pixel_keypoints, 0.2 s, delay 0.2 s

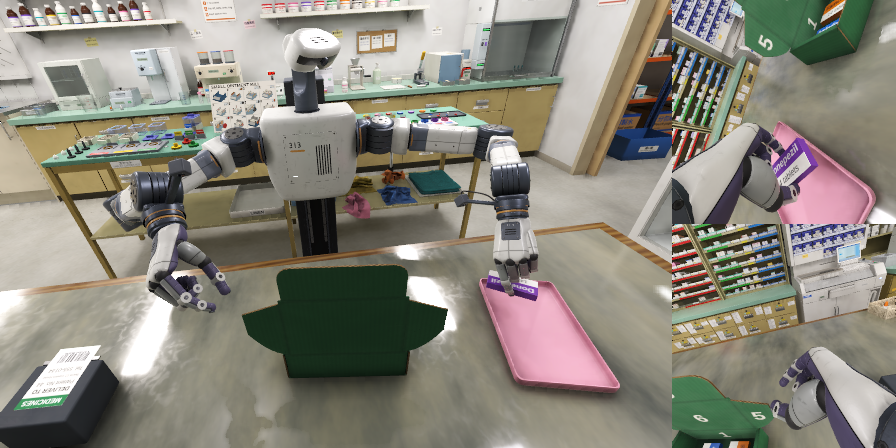R -190 114 482, 75 64 16, -27 52 -81, 11, tips 15 28 124, 15 65 125, 6 44 75, -10 40 66, -21 39 59. L 380 126 665, 35 87 36, 48 -49 73, 26, tips 15 -19 124, 15 -74 125, 6 -45 63, -10 -43 56, -22 -42 51. Base. Camera 569, -5 -84 -53

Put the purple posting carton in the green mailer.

R315535500383598496374617504t500500500i500500500m500500500r500500501l501500500 L649516476661588453654598477t501489498i501511498m500500500r500500500l501501501 B500500500
